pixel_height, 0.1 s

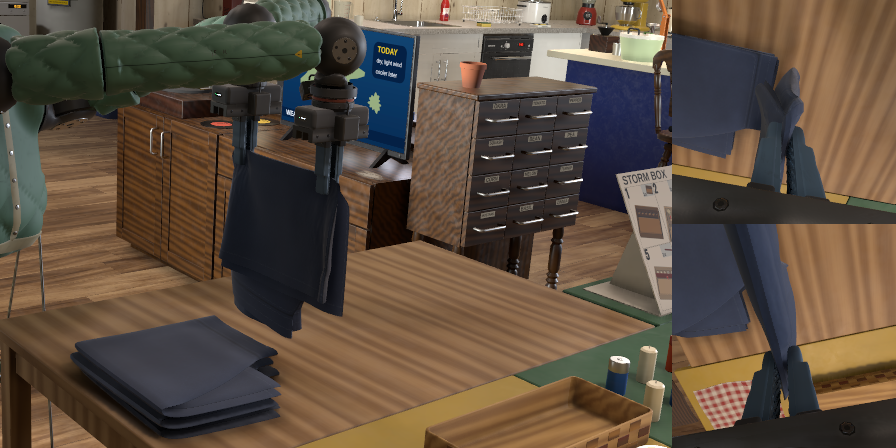R 12 363 1527, 0 100 0, 76 0 65, 8. L -129 363 1690, 0 100 0, 76 0 65, 7. Base. Camera 694, 2 27 96, 100 -7 0

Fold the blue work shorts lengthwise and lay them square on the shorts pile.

R326184331500500500498 L243155332500500500499 B500500500
